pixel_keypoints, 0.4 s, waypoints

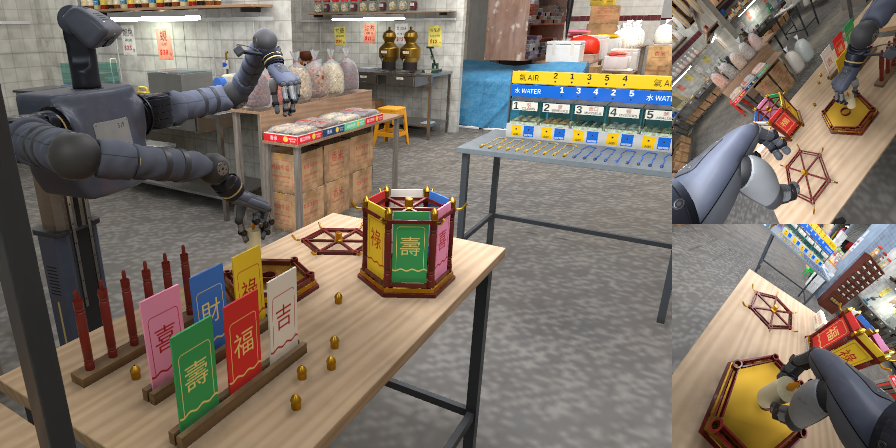R -211 29 1419, 1 94 34, 77 -22 59, 29, tips 15 25 124, 23 69 125, 6 68 126, -10 42 56, -22 42 51. L -159 -337 1641, 1 94 34, -62 -27 74, 40, tips 15 -19 125, 24 -75 126, 6 -74 125, -10 -40 66, -22 -39 59. Base. Camera 652, -1 -94 -34

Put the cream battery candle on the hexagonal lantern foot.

R428468504425537508436532501t501515496i499494499m500492498r500500500l501500500 L444267499t500500500i500500500m500500500r500500499l500500500 B500500500
